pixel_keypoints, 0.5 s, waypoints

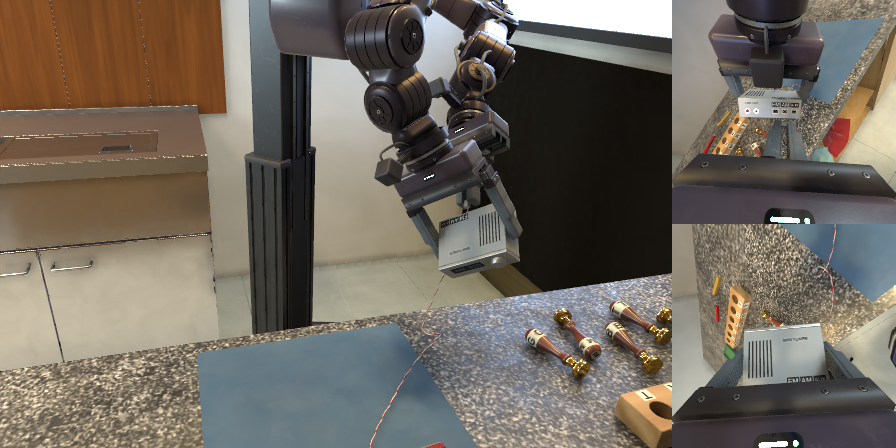R 183 20 685, 51 85 16, -69 29 66, 100. L 191 -38 751, -13 88 -45, -66 26 70, 7. Camera 450, 3 -91 -42

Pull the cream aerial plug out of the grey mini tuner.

R580412433666515456584565406 L643369514637470512649465518
